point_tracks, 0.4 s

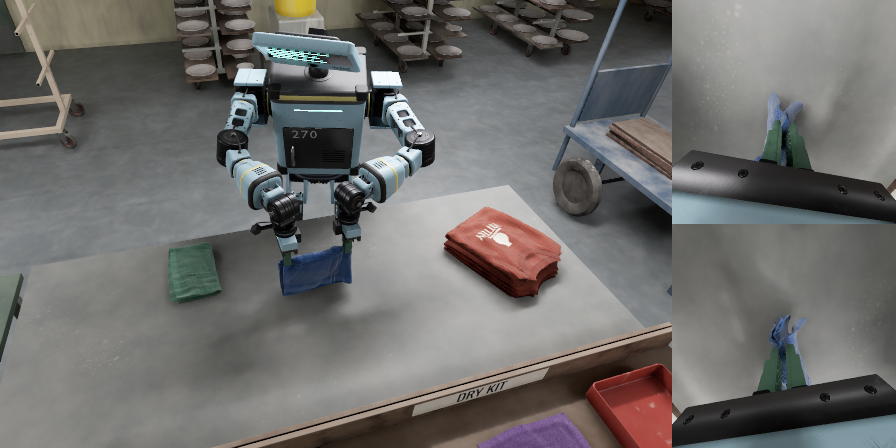R -152 113 1429, -2 76 65, -31 -63 72, 7. L 34 76 1476, -3 75 66, 30 63 -71, 8. Base. Camera 2004, 3 -75 -66
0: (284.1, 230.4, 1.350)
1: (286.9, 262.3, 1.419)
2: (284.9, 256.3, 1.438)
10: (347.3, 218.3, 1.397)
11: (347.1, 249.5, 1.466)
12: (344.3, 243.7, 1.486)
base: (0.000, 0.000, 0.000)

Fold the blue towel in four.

0: (284.1, 231.2, 1.352)
1: (286.9, 262.7, 1.422)
2: (285.0, 257.2, 1.439)
10: (347.1, 218.9, 1.399)
11: (346.9, 250.0, 1.469)
12: (344.4, 244.6, 1.487)
